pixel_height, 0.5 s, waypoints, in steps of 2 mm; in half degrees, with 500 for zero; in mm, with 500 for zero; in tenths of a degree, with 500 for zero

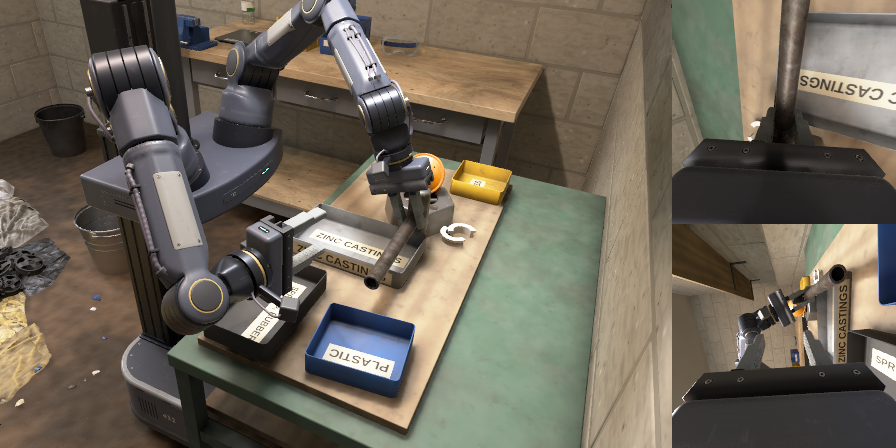R -12 447 655, 65 2 76, -2 100 -1, 56. L 167 533 830, 33 93 -16, -84 36 40, 24. Base. Camera 1501, 2 55 84, 100 -4 0

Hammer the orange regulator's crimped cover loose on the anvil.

R315232528500500500500 L407184522499518499476 B500500500
